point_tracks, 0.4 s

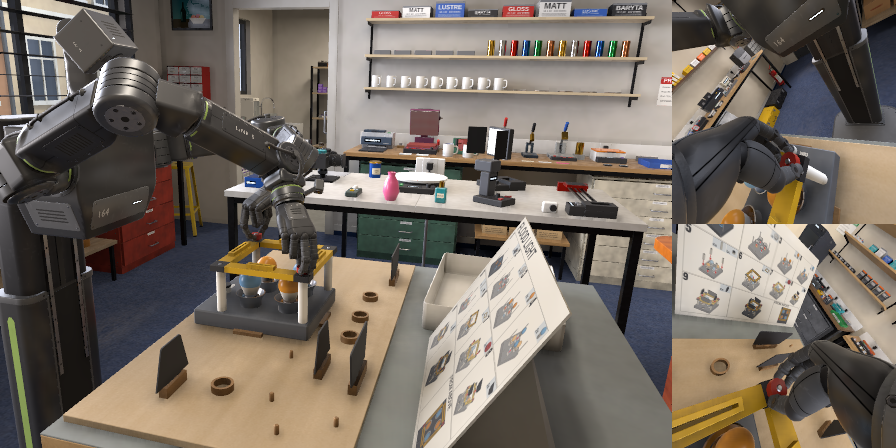R -61 78 934, -3 97 26, 40 25 -88, 16, tips 13 24 104, 21 53 105, 4 52 104, -9 36 47, -18 35 43. L -177 22 1136, -3 97 26, 83 -12 54, 14, tips 20 -28 103, 20 -56 106, 3 -52 105, -8 -35 48, -18 -35 43. Base. Camera 476, 3 -97 -26
0: (303.0, 201.8, 0.903)
1: (298.8, 262.1, 0.950)
2: (305.5, 268.5, 0.918)
3: (0.013, 0.024, 0.104)
4: (0.021, 0.053, 0.105)
5: (0.004, 0.052, 0.104)
6: (-0.009, 0.036, 0.047)
7: (-0.018, 0.035, 0.043)
10: (255.7, 179.9, 1.106)
11: (263.1, 231.7, 1.146)
12: (249.4, 233.6, 1.127)
13: (0.020, -0.028, 0.103)
14: (0.020, -0.056, 0.106)
15: (0.003, -0.052, 0.105)
16: (-0.008, -0.035, 0.048)
17: (-0.018, -0.035, 0.043)
base: (0.000, 0.000, 0.000)

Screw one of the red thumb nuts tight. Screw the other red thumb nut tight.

0: (303.6, 201.6, 0.904)
1: (300.7, 263.3, 0.944)
2: (304.6, 267.0, 0.925)
3: (0.023, 0.052, 0.092)
4: (0.018, 0.036, 0.098)
5: (0.004, 0.040, 0.099)
10: (258.5, 179.4, 1.109)
11: (263.1, 231.5, 1.145)
12: (254.6, 232.5, 1.135)
13: (0.008, -0.058, 0.087)
14: (0.017, -0.033, 0.096)
15: (0.004, -0.034, 0.095)
16: (-0.008, -0.036, 0.047)
17: (-0.018, -0.034, 0.043)
